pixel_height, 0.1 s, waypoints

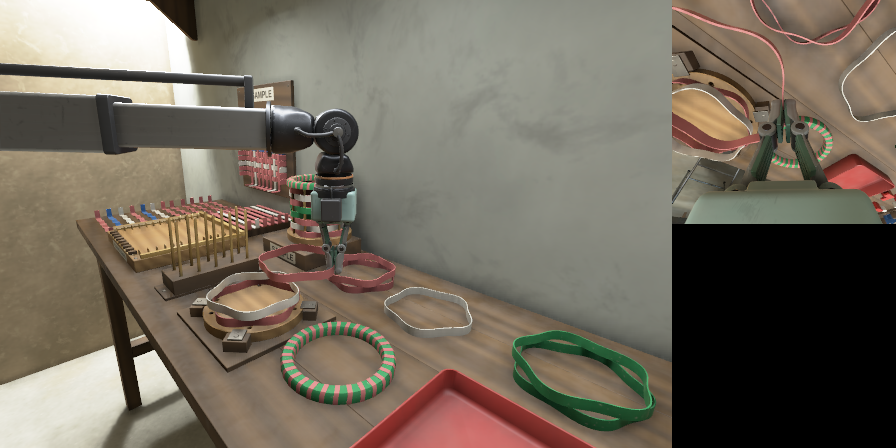R -1 240 573, 1 100 0, 99 -1 -12, 1. Base. Camera 327, 0 28 96, 100 0 0

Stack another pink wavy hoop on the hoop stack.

R295277086500500500499 B500500500
